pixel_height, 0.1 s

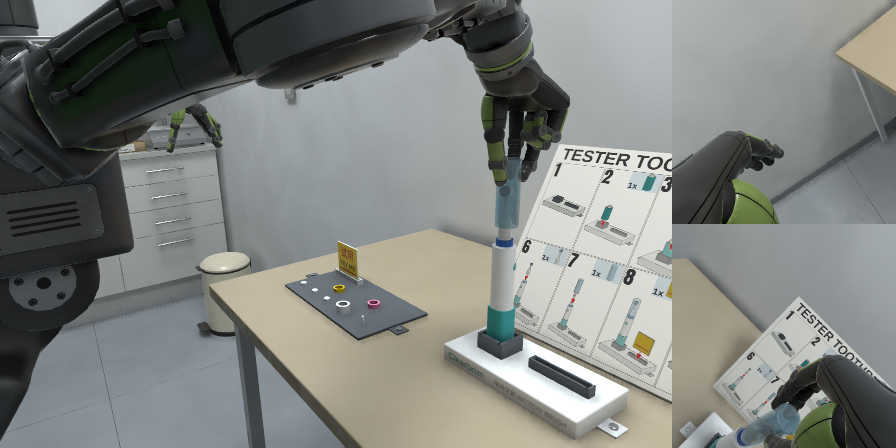R 204 113 581, 0 100 2, 73 -1 68, 20, tips 15 28 124, 23 64 125, 5 63 125, -10 42 56, -22 42 51. L -350 126 1187, 0 100 0, -85 0 -53, 96, tips 15 12 123, 21 -106 124, 4 -106 125, -13 -107 122, -28 -104 102. Base. Camera 379, -1 28 96, 100 5 0

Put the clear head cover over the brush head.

R508180254501500500485t502518495i499491498m501493496r500500500l501500501 L194144252500500500500 B500500500
